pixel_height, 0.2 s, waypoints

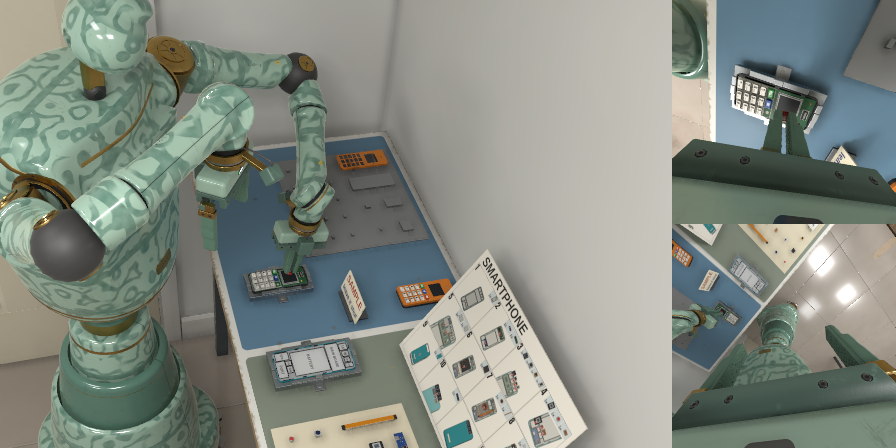R -105 955 998, -1 100 0, -31 0 -95, 110. L 0 1407 1325, -18 98 -7, 93 19 31, 7. Base. Camera 1465, 5 69 72, 100 -7 0

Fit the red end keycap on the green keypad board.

R225216510500500500500 L290266057500499500500 B500500500
